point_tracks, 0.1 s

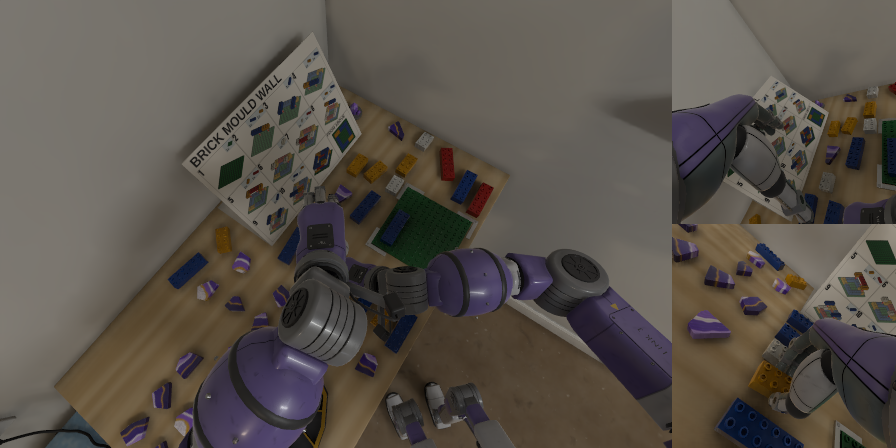R 27 146 726, 2 35 94, -87 -45 19, 25, tips 15 26 124, 23 67 125, 6 67 125, -10 40 61. L -8 14 519, 0 10 100, 9 99 -10, 96, tips 15 12 123, 21 -106 124, 4 -106 125, -13 -107 122. Base. Camera 769, -2 -35 -94
0: (347.1, 275.1, 0.614)
1: (354.9, 289.8, 0.722)
2: (337.9, 280.3, 0.730)
3: (0.015, 0.026, 0.124)
4: (0.023, 0.067, 0.125)
5: (0.006, 0.067, 0.125)
6: (-0.010, 0.040, 0.061)
10: (328.5, 224.6, 0.399)
11: (333.2, 266.0, 0.513)
12: (326.9, 197.3, 0.524)
13: (0.015, 0.012, 0.123)
14: (0.021, -0.106, 0.124)
15: (0.004, -0.106, 0.125)
16: (-0.013, -0.107, 0.122)
base: (0.000, 0.000, 0.000)

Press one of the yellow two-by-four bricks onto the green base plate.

0: (356.2, 260.2, 0.592)
1: (359.9, 276.2, 0.701)
2: (348.1, 269.6, 0.707)
3: (0.019, 0.060, 0.110)
4: (0.021, 0.048, 0.119)
5: (0.005, 0.051, 0.118)
6: (-0.010, 0.041, 0.059)
10: (328.6, 224.7, 0.399)
11: (333.3, 266.1, 0.513)
12: (327.0, 197.3, 0.524)
